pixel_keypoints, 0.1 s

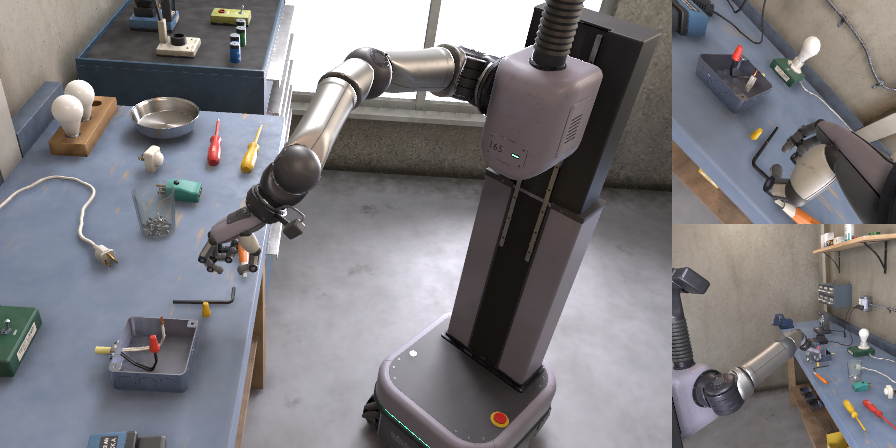R -164 78 983, -7 87 48, -100 -3 -9, 11, tips 14 23 91, 15 56 91, 5 37 62, -9 34 55. Camera 1612, 7 -80 -60

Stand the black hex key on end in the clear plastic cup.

R394472499406573501387572501t500500500i500500500m500500500r500500500
